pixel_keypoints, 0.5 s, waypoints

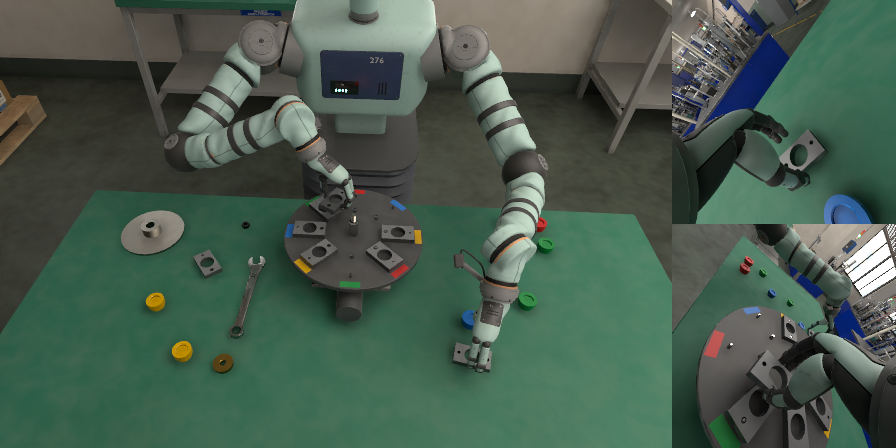R 1 -56 1041, 0 71 71, 83 39 -40, 35, tips 12 14 104, 17 61 105, 3 62 105. L 260 233 883, 1 71 71, 29 -68 68, 55, tips 13 -6 105, 18 -73 105, 3 -73 105. Base. Camera 822, -1 -71 -70

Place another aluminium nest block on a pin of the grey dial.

R550401505540460504553473505t501521495i499486496m500493498 L652629500639661498636708502t500500500i500500500m500500500 B500500500
